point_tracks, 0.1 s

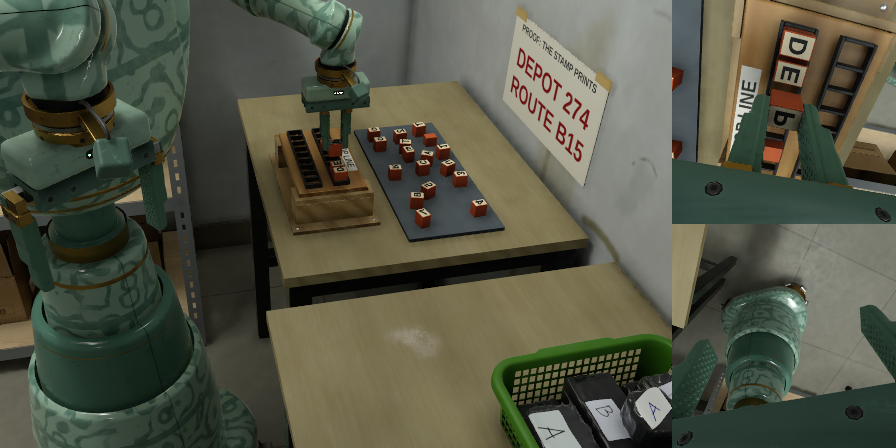R -214 18 654, -2 81 59, -66 44 -61, 110. L -2 -148 1285, -1 81 59, -97 13 -19, 23. Base. Camera 760, 2 -81 -59
0: (75.1, 126.1, 0.583)
1: (158.4, 212.2, 0.694)
2: (35.6, 277.0, 0.614)
10: (334.7, 78.3, 1.214)
11: (322.3, 141.7, 1.281)
12: (345.7, 139.2, 1.289)
base: (0.000, 0.000, 0.000)

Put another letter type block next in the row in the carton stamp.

0: (75.3, 126.2, 0.583)
1: (158.7, 212.3, 0.694)
2: (35.9, 277.1, 0.614)
10: (333.7, 85.4, 1.222)
11: (328.2, 147.1, 1.291)
12: (339.0, 145.9, 1.295)
